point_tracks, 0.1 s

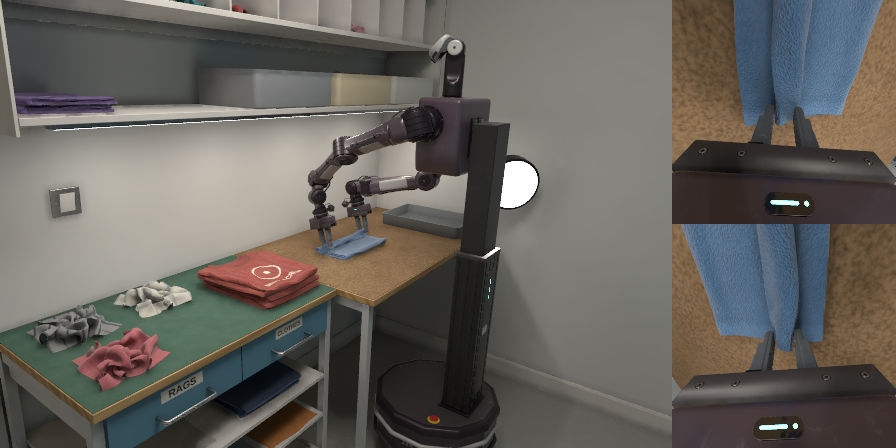R 130 29 2355, 21 97 10, -77 11 62, 24. L -38 87 2129, 20 97 10, 78 -10 -62, 24. Base. Camera 1517, 3 -96 -28
0: (357.1, 204.5, 2.343)
1: (366.1, 228.7, 2.341)
2: (358.6, 229.6, 2.368)
10: (320.5, 216.0, 2.117)
11: (330.1, 242.9, 2.115)
12: (322.3, 243.7, 2.143)
base: (0.000, 0.000, 0.000)

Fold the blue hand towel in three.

0: (357.2, 204.5, 2.343)
1: (366.1, 228.7, 2.341)
2: (358.6, 229.6, 2.369)
10: (320.5, 216.0, 2.117)
11: (330.2, 242.9, 2.115)
12: (322.3, 243.6, 2.143)
